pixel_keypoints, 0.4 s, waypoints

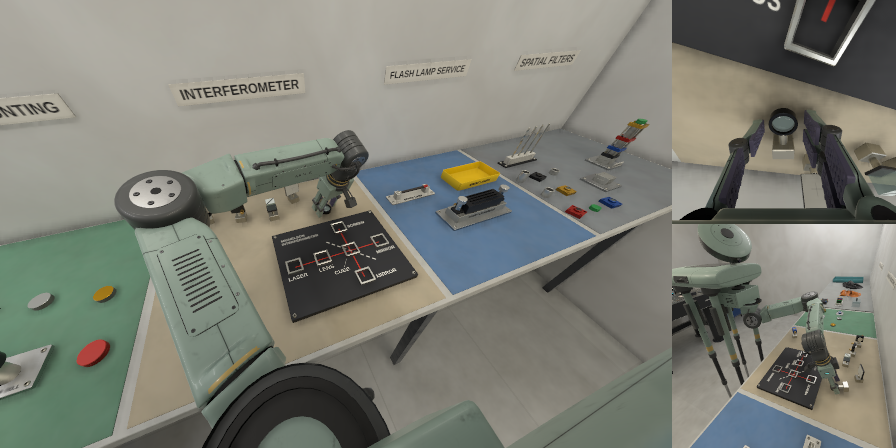R -34 -60 724, -26 43 87, -78 43 -45, 50. Base. Camera 492, 0 -71 -70

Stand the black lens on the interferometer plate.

R498439501492468489485474513 B500500500
